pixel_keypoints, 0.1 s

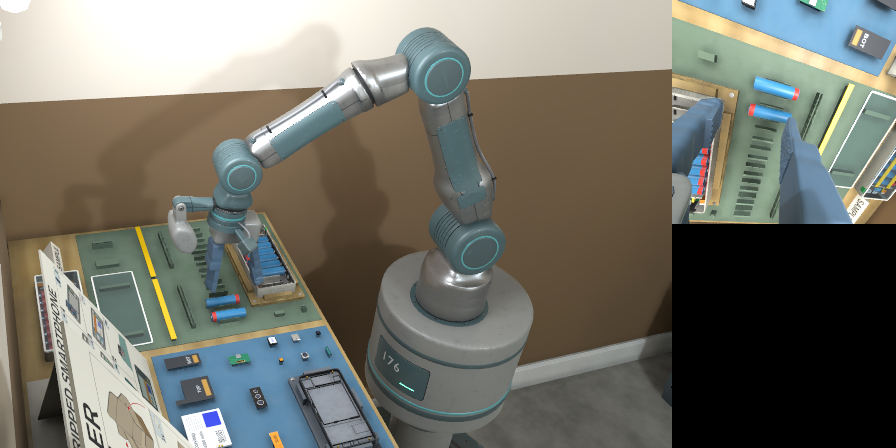R -226 109 1416, -23 83 50, -90 2 -44, 71. Base. Camera 958, 13 -82 -55

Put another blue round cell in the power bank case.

R381524506394600506347604506 B500500500
